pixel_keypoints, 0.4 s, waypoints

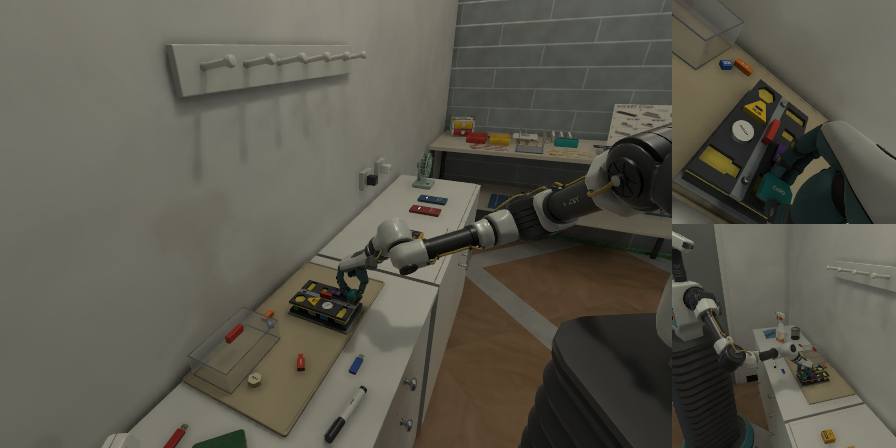R 45 186 946, 1 89 46, -89 -20 41, 19, tips 15 28 124, 23 62 126, 6 62 125, -10 43 56, -22 42 51. Base. Camera 1487, -3 -89 -45

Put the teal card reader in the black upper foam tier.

R515547505519603506510599500t501515496i499492498m500494497r500500500l500500500 B500500500
